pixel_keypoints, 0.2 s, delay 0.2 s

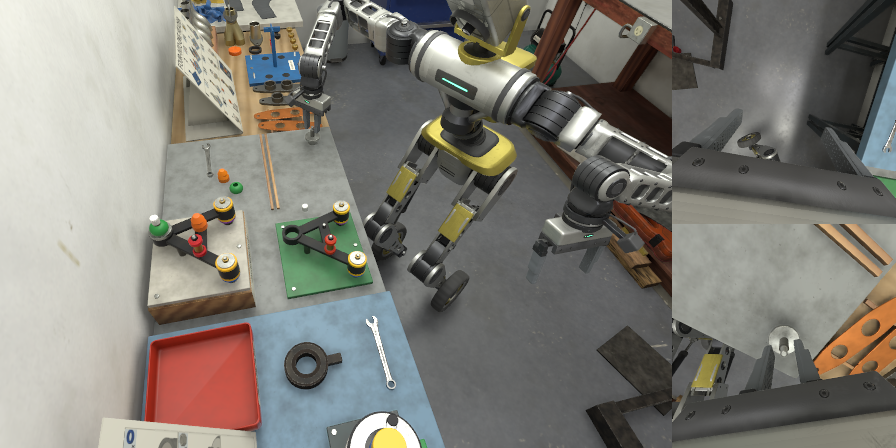R -78 -318 1248, -3 63 78, -85 -43 31, 28. L 440 93 753, 2 80 59, -98 15 -16, 110. Base. Camera 836, 3 -63 -78

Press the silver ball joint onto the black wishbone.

R475316517481367516469359515 L742495500 B500500500
